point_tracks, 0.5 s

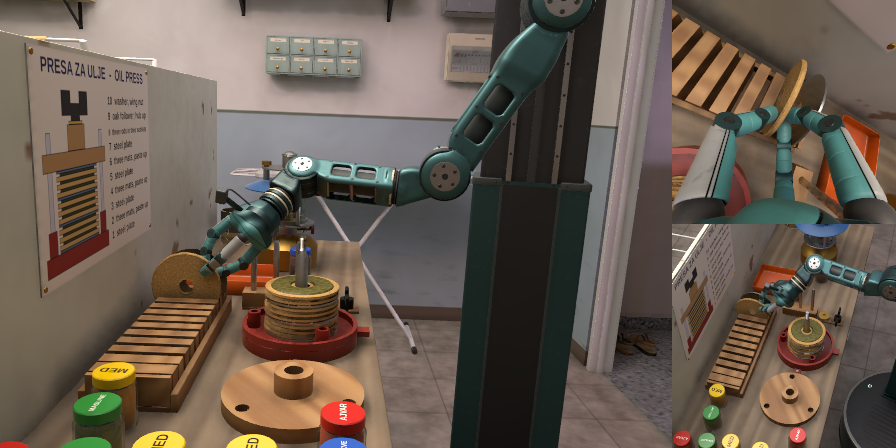R -231 78 1057, -73 67 13, -1 -20 98, 10, tips 0 -17 153, 9 5 152, -11 6 152. Base. Camera 374, 4 -98 -20
0: (256.0, 221.9, 1.041)
1: (207.5, 267.6, 1.042)
2: (210.9, 263.2, 1.072)
3: (0.000, -0.017, 0.153)
4: (0.009, 0.005, 0.152)
5: (-0.011, 0.006, 0.152)
base: (0.000, 0.000, 0.000)

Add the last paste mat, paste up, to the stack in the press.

0: (256.1, 204.8, 1.034)
1: (208.0, 250.1, 1.041)
2: (210.2, 247.3, 1.060)
3: (0.000, 0.000, 0.145)
4: (-0.007, -0.005, 0.141)
5: (0.006, -0.004, 0.142)
